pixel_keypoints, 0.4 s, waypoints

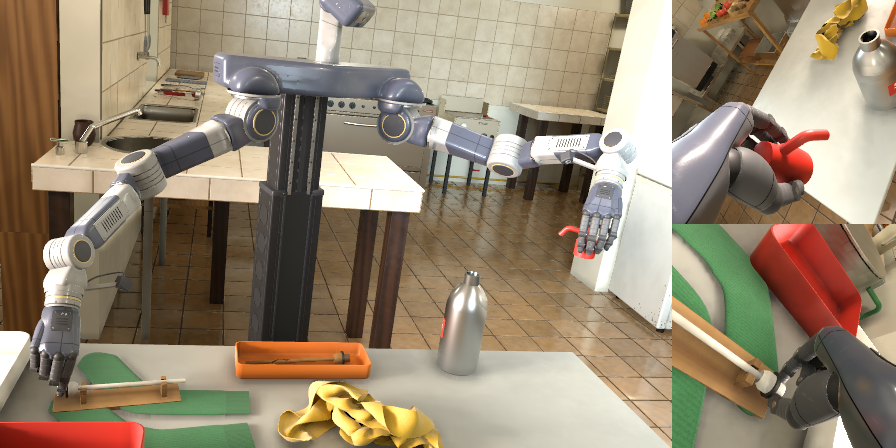R -487 287 1151, -23 94 25, 32 32 -89, 5, tips 15 31 124, 16 58 125, 6 44 71, -10 40 63, -21 39 57. L 550 45 1431, -10 95 30, 45 -22 87, 37, tips 15 -19 124, 21 -71 125, 4 -71 126, -12 -64 121, -28 -66 110. Base. Camera 703, 11 -95 -29

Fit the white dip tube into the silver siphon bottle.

R241615490231704487230712491t501513496i502487495m500500495r500501495l501501497 L759451500748525496745532505t502471492i499518495m501511496r500500500l500500500 B500500500
